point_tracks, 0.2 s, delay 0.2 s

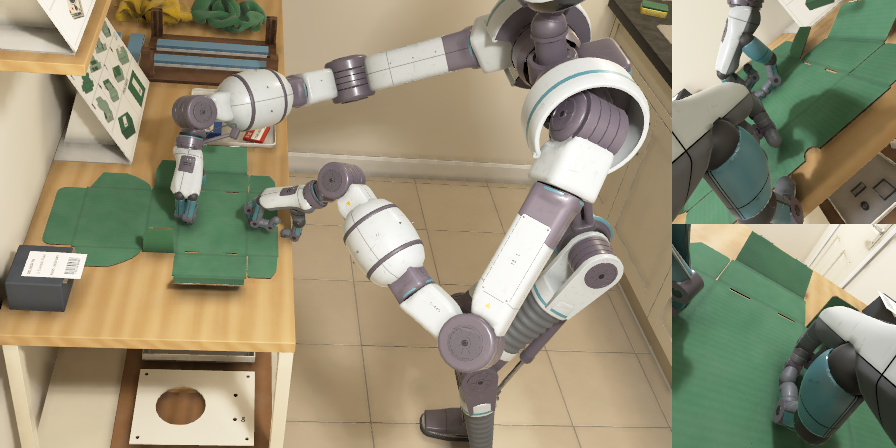R -345 -11 1994, -12 80 59, -11 58 -81, 0, tips 24 49 131, 29 63 133, 9 56 79. L -154 21 1981, -27 74 61, 95 32 3, 25, tips 24 -27 133, 25 -90 135, 8 -54 93. Base. Camera 1246, 11 -78 -61
0: (189.4, 176.0, 1.923)
1: (189.8, 215.8, 2.002)
2: (187.7, 220.7, 1.986)
3: (0.024, 0.049, 0.131)
4: (0.029, 0.063, 0.133)
5: (0.009, 0.056, 0.079)
10: (281.4, 193.0, 1.907)
11: (278.7, 235.2, 1.981)
12: (260.4, 229.0, 1.980)
13: (0.024, -0.027, 0.133)
14: (0.025, -0.090, 0.135)
15: (0.008, -0.054, 0.093)
base: (0.000, 0.000, 0.000)

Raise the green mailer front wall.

0: (189.3, 185.7, 1.938)
1: (189.9, 224.1, 2.019)
2: (187.8, 229.2, 2.003)
3: (0.028, 0.070, 0.121)
4: (0.032, 0.046, 0.123)
5: (0.009, 0.056, 0.078)
10: (276.1, 194.5, 1.907)
11: (273.9, 236.6, 1.982)
12: (255.1, 230.3, 1.981)
13: (0.025, -0.026, 0.133)
